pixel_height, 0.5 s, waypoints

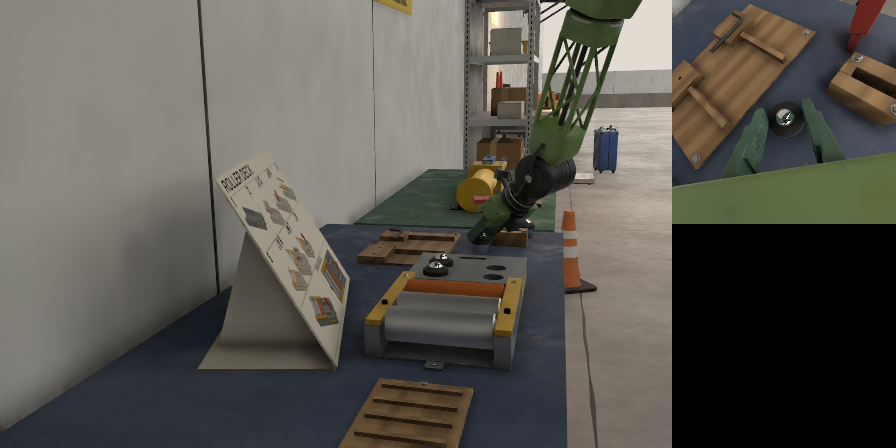R 308 348 1470, -40 67 63, 85 0 53, 44. Base. Camera 384, -1 21 98, 100 3 0

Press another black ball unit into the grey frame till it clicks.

R479227060500499500491 B500500500
